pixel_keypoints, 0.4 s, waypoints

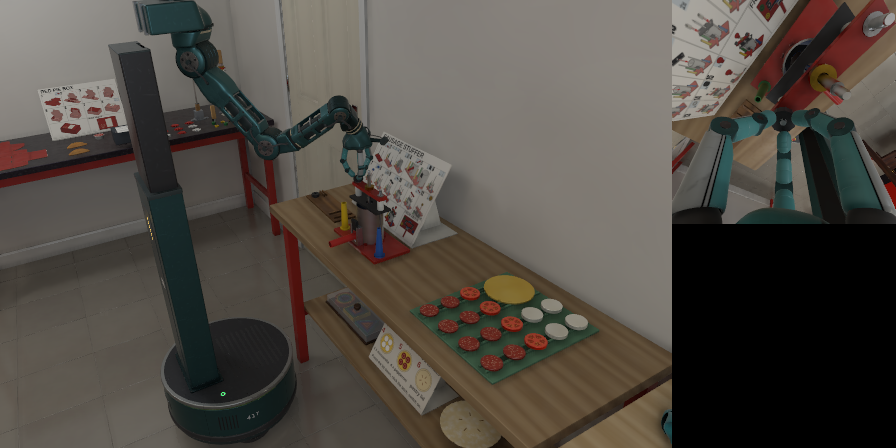R 73 -168 1771, 4 89 46, -77 32 -55, 22, tips 0 -20 152, 17 10 152, -16 9 152. Base. Camera 906, -5 -89 -46

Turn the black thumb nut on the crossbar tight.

R520371500525422494516423506t500501500i499500501m499500501 B500500500
